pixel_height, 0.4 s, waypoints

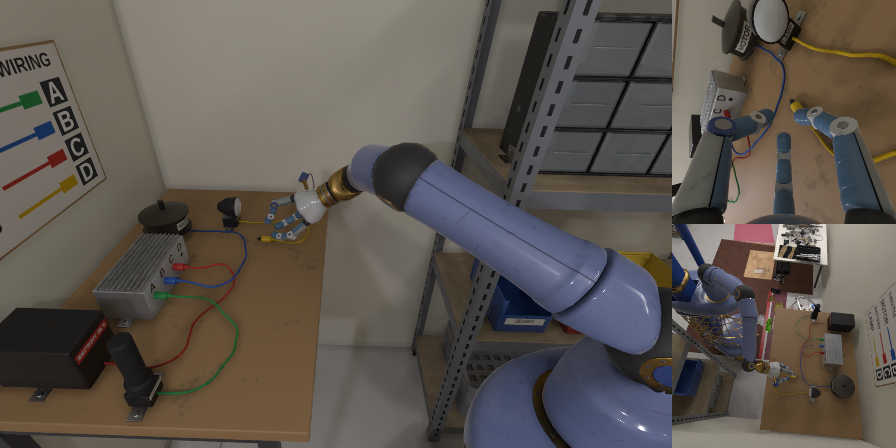R -146 498 736, -82 58 1, 58 82 -2, 27, tips 0 -21 147, 19 11 146, -18 10 147. Base. Camera 552, 1 55 83, 100 -2 0

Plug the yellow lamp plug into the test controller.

R278227043500500500501i501501501m500500500 B500500500
